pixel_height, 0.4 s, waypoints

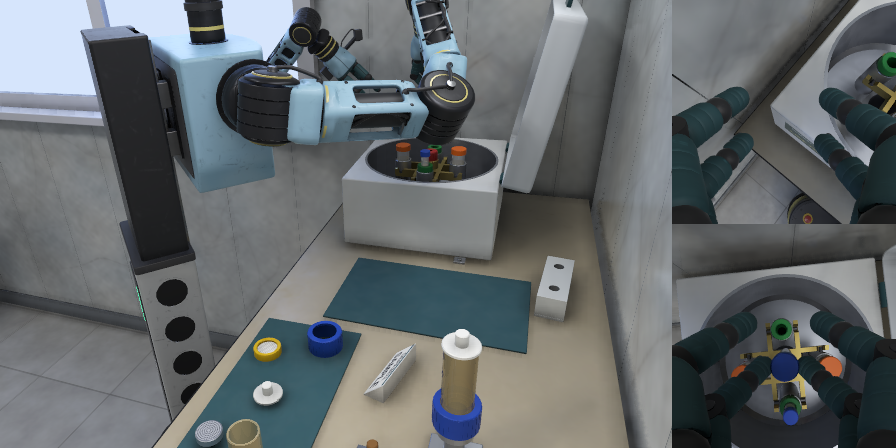R 214 269 1216, 22 86 45, 90 0 -43, 34, tips 18 -25 131, 19 25 131, -19 17 133, -19 -16 133. L 61 313 1355, 63 74 21, 32 0 -95, 45, tips 19 31 131, 19 -31 132, -19 -31 131, -19 31 131. Base. Camera 602, -2 45 89, 100 5 0

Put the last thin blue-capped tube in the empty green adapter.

R437085316501497500499t500500500i500500500m500490497r500510497 L365089290500500500499t500500500i500500500m500500500r500500500 B500500500
